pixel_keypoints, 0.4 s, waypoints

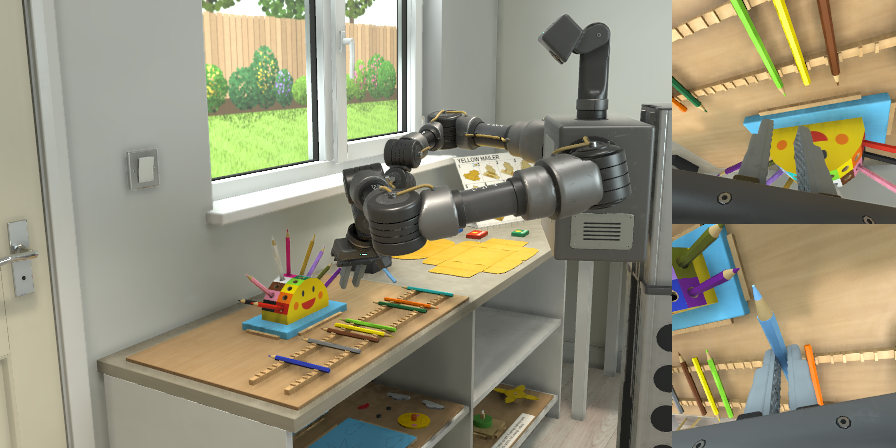R 110 92 1937, -26 96 1, 54 14 83, 9. L 32 134 1716, -19 77 61, -92 9 -39, 22. Base. Camera 614, -2 -98 -20

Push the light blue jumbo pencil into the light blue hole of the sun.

R539485483507536489510539485 L518546498509622478522614485 B500500500
